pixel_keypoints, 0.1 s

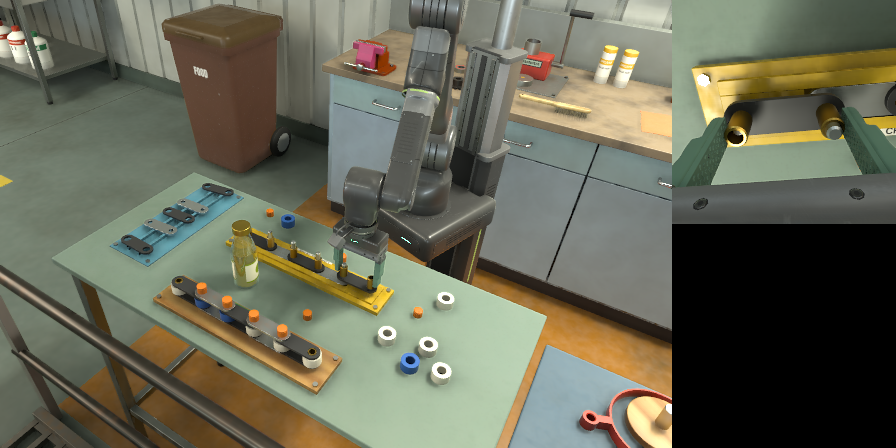R 48 108 1134, -3 80 61, -85 -34 41, 86. Base. Camera 1689, 3 -80 -61

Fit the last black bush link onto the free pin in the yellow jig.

R524512505539588506502563502 B500500500
